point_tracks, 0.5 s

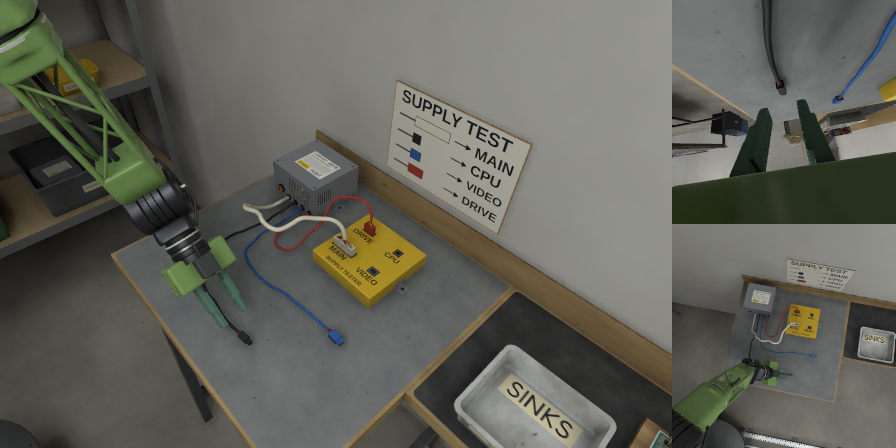R -180 168 798, 50 85 19, 67 -51 54, 33. Base. Camera 727, 2 -72 -69
0: (196.2, 261.2, 0.776)
1: (221.5, 327.0, 0.784)
2: (245.3, 308.3, 0.813)
base: (0.000, 0.000, 0.000)

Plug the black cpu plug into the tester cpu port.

0: (206.6, 280.0, 0.793)
1: (234.4, 341.7, 0.805)
2: (251.3, 327.7, 0.826)
